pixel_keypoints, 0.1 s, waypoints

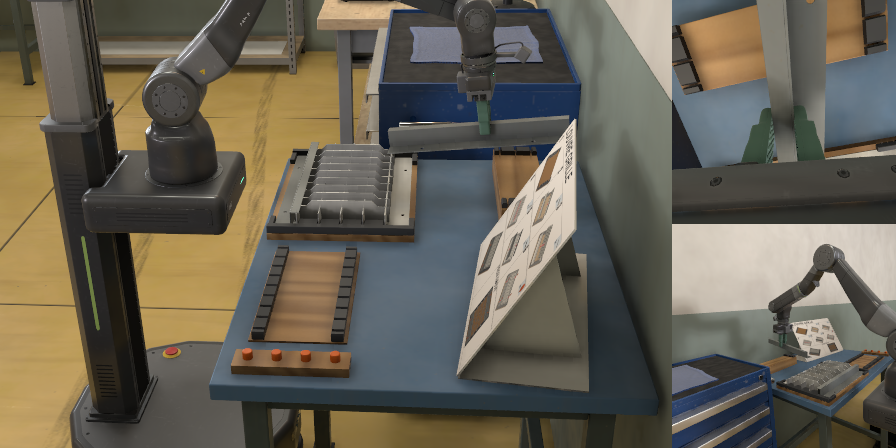R 298 -196 1889, 16 89 44, -22 46 -86, 17. Base. Camera 853, -3 -89 -45

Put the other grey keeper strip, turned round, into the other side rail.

R609268509610351505616356513 B500500500
